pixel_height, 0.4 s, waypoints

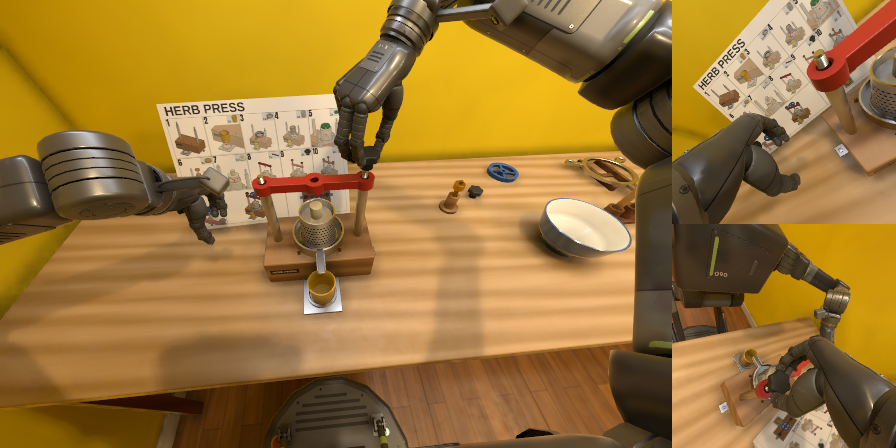R 49 205 326, 0 100 -1, -78 0 -62, 29, tips 14 21 125, 24 65 125, 7 66 126, -10 43 56, -22 42 51. L -233 345 296, -1 100 0, 8 0 -100, 52, tips 15 -13 125, 24 -80 126, 7 -80 125, -10 -40 66, -22 -40 60. Base. Head -5 45. Camera 489, 0 76 65, 100 -1 0

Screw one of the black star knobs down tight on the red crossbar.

R364153280500500500485t503522495i498490497m499489496r500500500l501500500 Lt500500500i500500500m500500500r500500500l500500499 B500500500 E499500
